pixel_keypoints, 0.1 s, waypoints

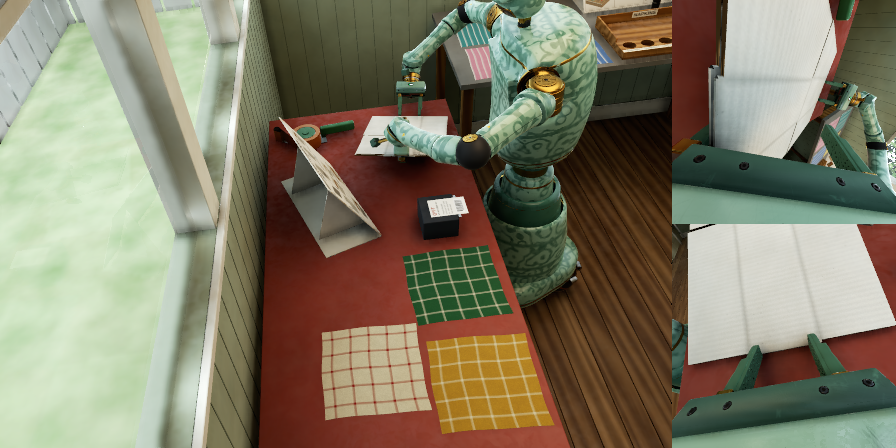R 288 -435 2318, -7 98 -17, -98 -4 18, 64. L 227 -272 1987, 18 2 98, 1 -100 2, 110. Base. Camera 1353, -11 -71 -70

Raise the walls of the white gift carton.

R574290500583333500561333500 L564369505567352505566405504 B500500500
